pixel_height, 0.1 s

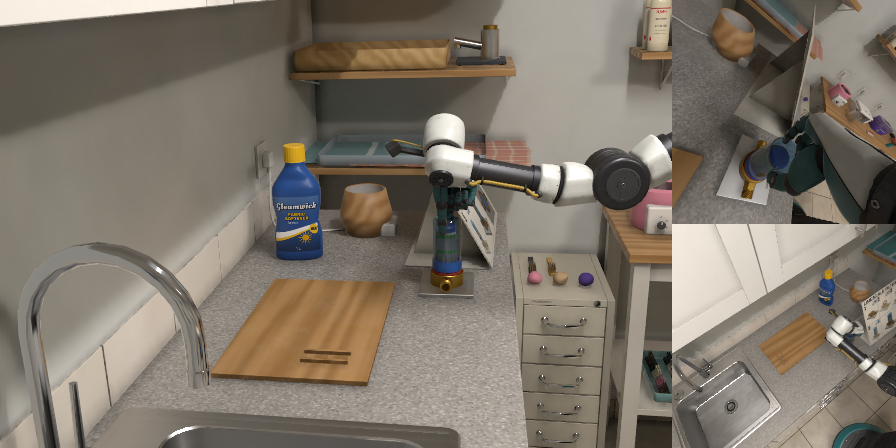R 207 464 1468, -1 100 0, 35 0 94, 32, tips 17 15 125, 16 80 125, 6 45 63, -10 42 56, -22 41 52. Base. Camera 603, -1 30 95, 100 4 0

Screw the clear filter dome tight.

R447222138500518499486t500501500i500498500m500500500r500500500l501499501 B500500500
